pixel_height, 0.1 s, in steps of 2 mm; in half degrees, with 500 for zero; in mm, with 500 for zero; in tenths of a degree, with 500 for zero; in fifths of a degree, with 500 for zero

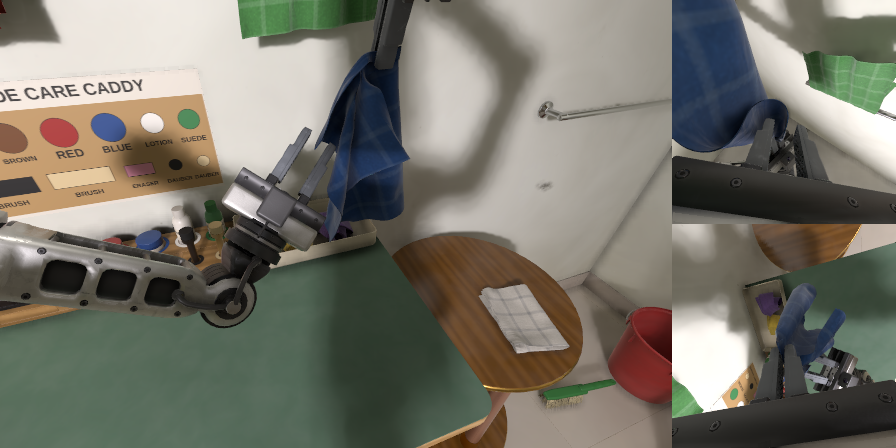R 53 66 407, -11 94 32, 31 34 -89, 4. L -26 167 383, 49 -59 64, -84 -51 18, 24. Base. Head -10 37. Camera 1266, 0 60 80, 100 0 0

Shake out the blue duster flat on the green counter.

R382052600500500500501 L317139553500500500500 E500500
